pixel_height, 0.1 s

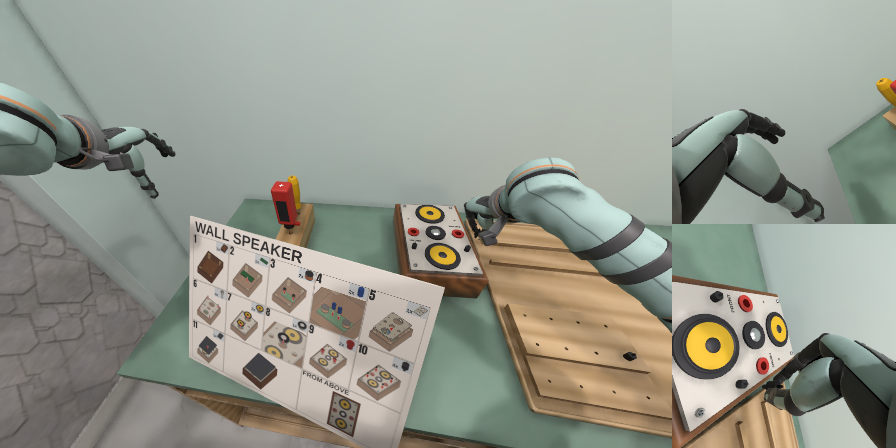R 298 366 375, 33 94 7, -26 2 97, 2, tips 14 28 104, 13 48 105, 6 37 56. L -329 206 387, -1 94 35, 4 35 -94, 81, tips 13 8 104, 18 -86 105, 3 -87 105. Base. Head 9 29. Camera 523, -2 67 74, 100 3 0

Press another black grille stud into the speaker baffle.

R455216162502496500499t501506498i501495498m500500501 L160170317500500500500i500500500m500501500 B500500500
